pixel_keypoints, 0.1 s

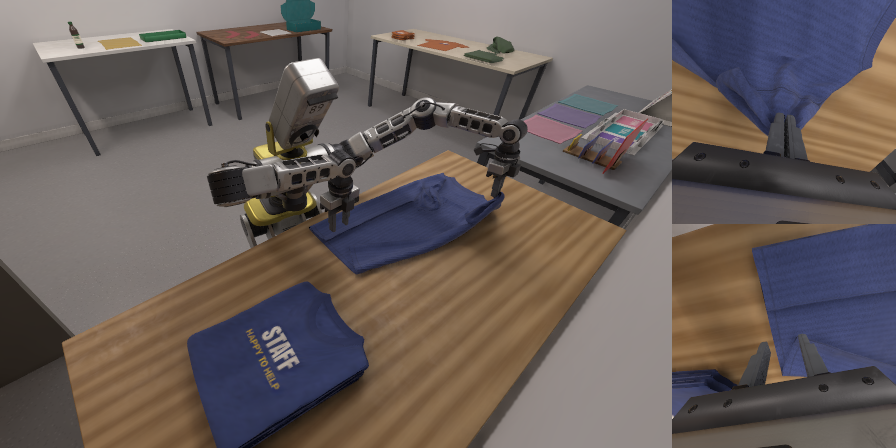R 9 0 974, -2 76 65, 76 -41 50, 40. L 535 -105 1067, 4 81 59, 76 -41 51, 3. Base. Camera 1540, 2 -76 -65

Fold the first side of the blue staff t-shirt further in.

R503450500494505500509492500 L660398513653446509651448514 B500500500
